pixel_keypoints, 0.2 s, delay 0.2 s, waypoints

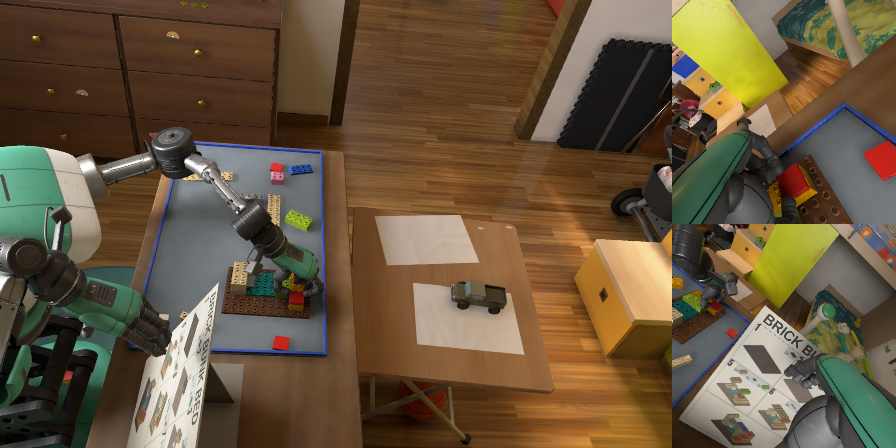R -329 171 893, -12 70 71, 99 6 10, 96, tips 15 -12 123, 21 106 124, 4 106 125, -13 107 122, -28 104 102. L -85 156 1255, -11 72 68, -99 -10 -5, 16, tips 18 -25 107, 17 -67 108, 6 -45 62, -10 -43 56, -22 -42 51. Base. Camera 1821, 11 -70 -71

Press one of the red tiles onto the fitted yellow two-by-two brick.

R278590499 L464549500452602500471605500t500501500i500499500m500500500r500500500l501501501 B500500500
